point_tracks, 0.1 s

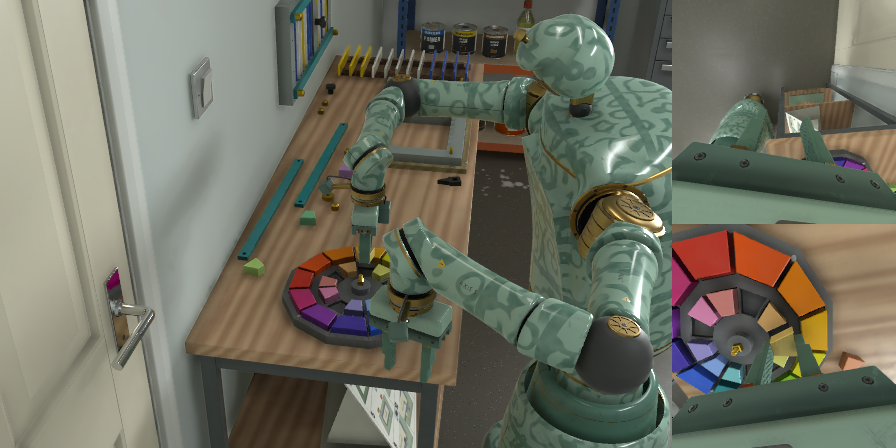R 60 55 1635, 0 85 53, 13 -53 84, 30. L 107 214 1221, 1 85 53, -87 -26 42, 48. Base. Camera 973, -1 -85 -53
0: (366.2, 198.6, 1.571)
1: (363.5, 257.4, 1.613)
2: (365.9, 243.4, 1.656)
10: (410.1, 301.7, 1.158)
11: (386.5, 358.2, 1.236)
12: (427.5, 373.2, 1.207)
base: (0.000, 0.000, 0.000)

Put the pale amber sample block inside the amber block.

0: (367.5, 201.3, 1.565)
1: (364.5, 258.4, 1.613)
2: (367.4, 247.8, 1.645)
10: (410.2, 301.5, 1.158)
11: (386.5, 358.1, 1.236)
12: (427.5, 373.0, 1.207)
